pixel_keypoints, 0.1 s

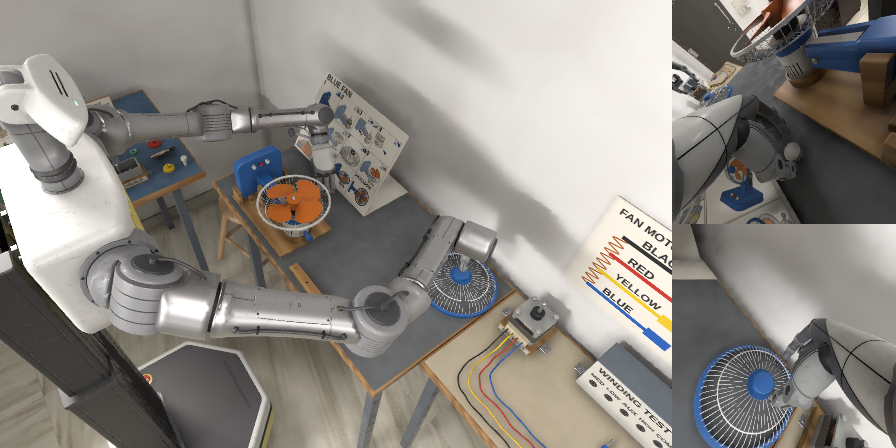R 356 92 1257, -1 63 78, 54 -65 54, 36, tips 13 15 134, 17 86 135, 7 47 80, -11 43 71. L -52 -128 1565, -1 64 77, -26 -74 61, 45, tips 14 -20 134, 25 -82 135, 6 -81 135, -11 -82 131. Base. Camera 1959, 1 -63 -77

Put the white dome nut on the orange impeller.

R641508500627559502633541498t500500500i500500500m500500500r499500500 L483406508481434509487457505t500500500i500500500m500500500r500499500
